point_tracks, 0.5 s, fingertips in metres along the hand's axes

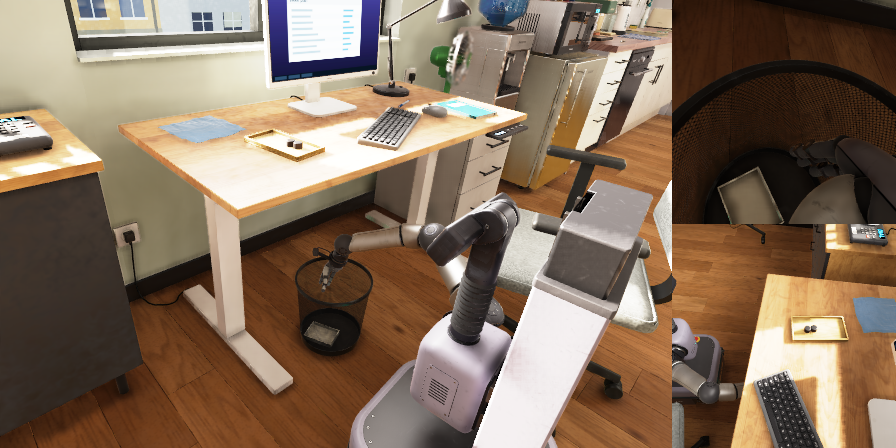R -47 222 1491, -32 95 5, -7 -8 99, 81, tips 15 -26 96, 19 100 99, 4 103 103, -11 102 97. Camera 1190, 6 -86 -50
0: (332.6, 253.9, 1.484)
1: (322.3, 289.4, 1.441)
2: (321.0, 282.9, 1.541)
3 thumb: (0.015, -0.026, 0.096)
4 index: (0.019, 0.100, 0.099)
5 middle: (0.004, 0.103, 0.103)
6 ring: (-0.011, 0.102, 0.097)

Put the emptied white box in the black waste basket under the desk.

0: (336.2, 235.6, 1.390)
1: (324.7, 273.6, 1.357)
2: (323.7, 265.2, 1.456)
4 index: (0.019, 0.102, 0.098)
5 middle: (0.004, 0.104, 0.103)
6 ring: (-0.012, 0.102, 0.097)
